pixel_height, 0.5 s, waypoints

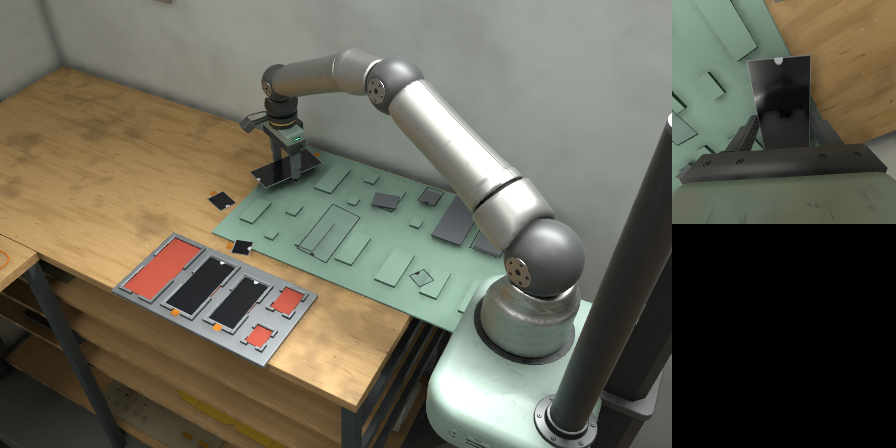R -133 940 1209, 0 100 0, -58 0 81, 73. Base. Camera 990, -1 69 73, 100 1 0

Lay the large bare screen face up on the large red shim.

R247190053499605499496 B500500500
